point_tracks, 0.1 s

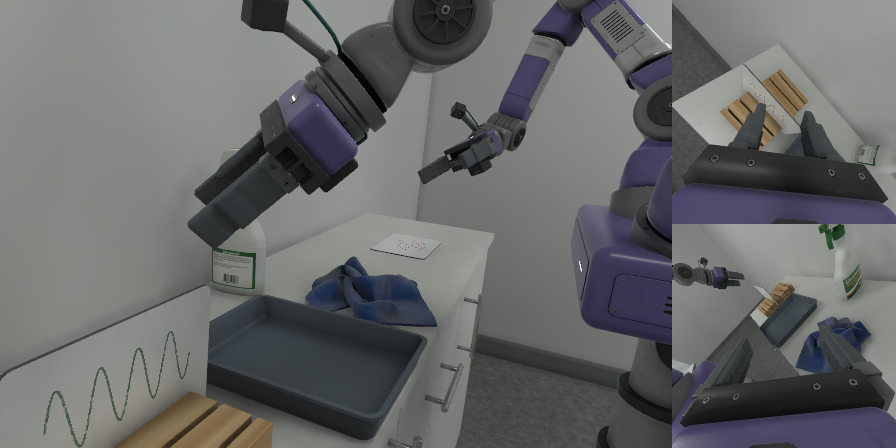R 205 -105 868, -71 42 -57, -55 19 82, 94. L -99 -12 376, -77 62 16, -18 -45 88, 50. Camera 338, 7 -97 -23
0: (477.9, 146.3, 0.936)
1: (467.6, 157.9, 0.821)
2: (422.7, 175.2, 0.915)
10: (326.4, 112.0, 0.357)
11: (215.2, 191.7, 0.406)
12: (211.0, 228.2, 0.345)

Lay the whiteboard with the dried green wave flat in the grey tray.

0: (477.8, 146.4, 0.937)
1: (467.6, 157.9, 0.822)
2: (422.7, 175.2, 0.915)
10: (316.2, 112.2, 0.365)
11: (205.4, 194.1, 0.408)
12: (207.5, 230.6, 0.348)
